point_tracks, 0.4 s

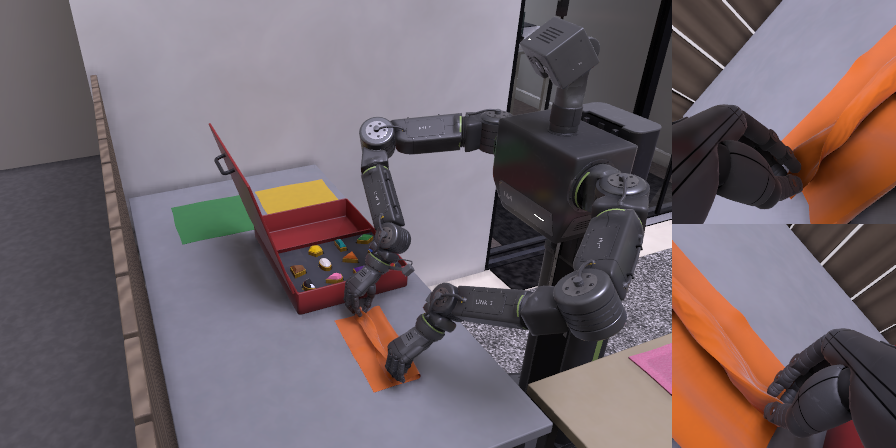R 64 218 1439, 1 86 50, -87 26 -43, 4, tips 13 30 104, 18 47 106, 3 47 105, -11 47 103, -25 49 93. L 144 320 1262, 1 86 50, 97 -13 21, 2, tips 12 -33 104, 19 -47 106, 3 -49 106, -11 -48 103, -25 -50 93. Base. Camera 951, -2 -86 -51
0: (361.0, 270.4, 1.379)
1: (364.6, 308.1, 1.444)
2: (356.4, 311.3, 1.434)
3: (0.013, 0.030, 0.104)
4: (0.018, 0.047, 0.106)
5: (0.003, 0.047, 0.105)
6: (-0.011, 0.047, 0.103)
7: (-0.025, 0.049, 0.093)
10: (403.0, 326.3, 1.201)
11: (405.1, 367.6, 1.264)
12: (395.4, 369.5, 1.259)
13: (0.012, -0.033, 0.104)
14: (0.019, -0.047, 0.106)
15: (0.003, -0.049, 0.106)
16: (-0.011, -0.048, 0.103)
17: (-0.025, -0.050, 0.093)
base: (0.000, 0.000, 0.000)

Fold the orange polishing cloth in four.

0: (359.5, 267.1, 1.371)
1: (367.7, 303.5, 1.443)
2: (350.3, 310.1, 1.421)
3: (0.013, 0.018, 0.104)
4: (0.018, 0.062, 0.105)
5: (0.003, 0.061, 0.105)
6: (-0.011, 0.061, 0.102)
7: (-0.023, 0.063, 0.091)
10: (401.5, 322.6, 1.195)
11: (409.9, 363.0, 1.261)
12: (387.6, 367.3, 1.250)
13: (0.012, -0.017, 0.105)
14: (0.018, -0.062, 0.105)
15: (0.003, -0.061, 0.105)
16: (-0.011, -0.061, 0.102)
17: (-0.023, -0.063, 0.092)
